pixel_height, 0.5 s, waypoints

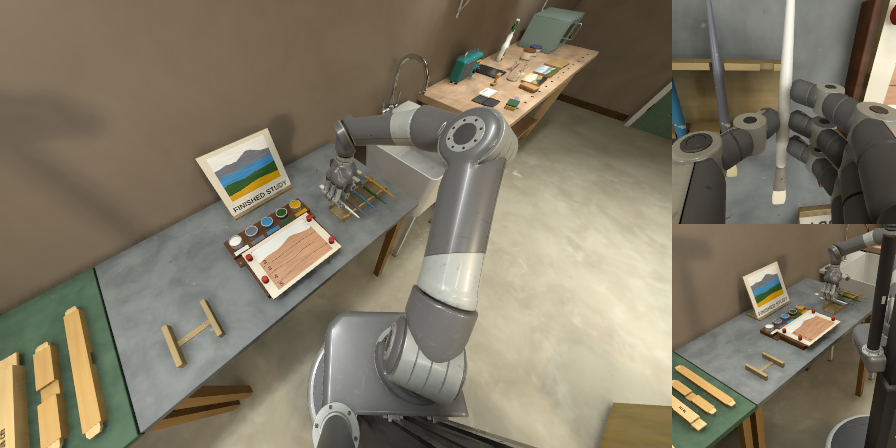R 15 675 606, -7 99 -11, -75 -13 -65, 5, tips 0 -15 175, 30 13 177, 0 13 177, -30 13 177. Base. Camera 778, 0 81 58, 100 0 0

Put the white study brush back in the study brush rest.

R340202067507498499495t500536479i500479490m500477489r500474487 B500500500
